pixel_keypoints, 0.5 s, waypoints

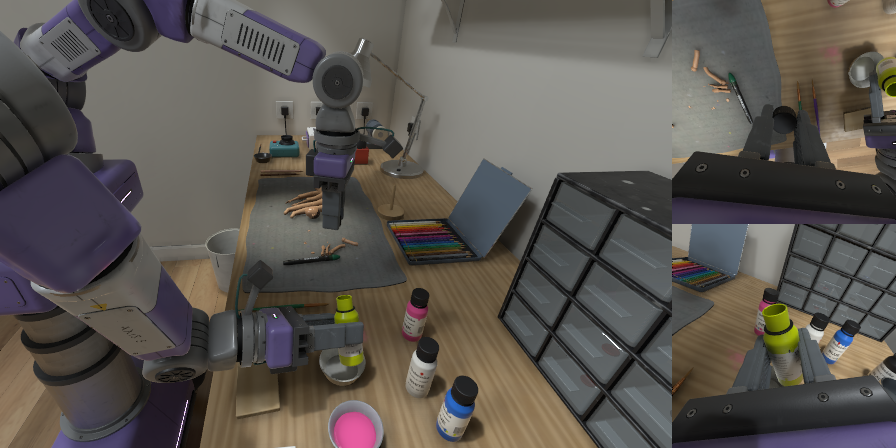R 18 151 471, 93 3 36, 36 3 -93, 34. L -4 -12 570, -4 86 51, -21 49 -85, 27. Camera 464, 4 -86 -51

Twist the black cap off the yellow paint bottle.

R428705447514697403520699467 L499389500496492520497484480
